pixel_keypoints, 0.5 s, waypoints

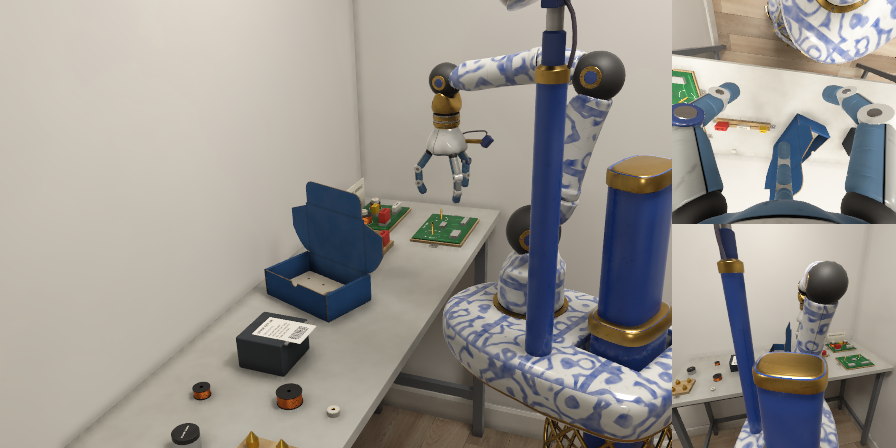R 256 -81 1666, 7 92 38, -74 30 -60, 99, tips 0 -62 147, 48 28 147, -48 28 147. Base. Camera 1691, -6 -93 -37

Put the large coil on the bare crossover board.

R572426452587494449557513456t500516500i490495500m510495500 B500500500
